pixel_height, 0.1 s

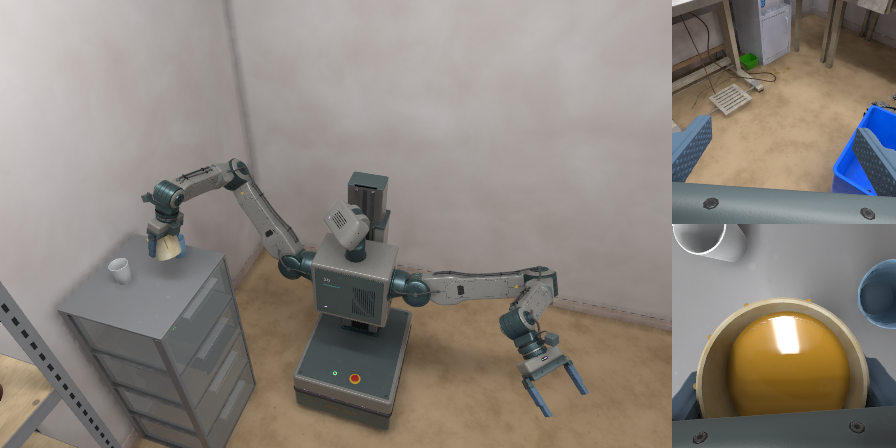R -575 934 1043, -32 95 -5, 40 18 90, 87. L 554 1022 552, 42 44 -79, -90 8 -44, 110. Camera 1064, -1 63 78, 100 1 0

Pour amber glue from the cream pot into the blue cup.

R175242112498514494488 L563399042500500500500
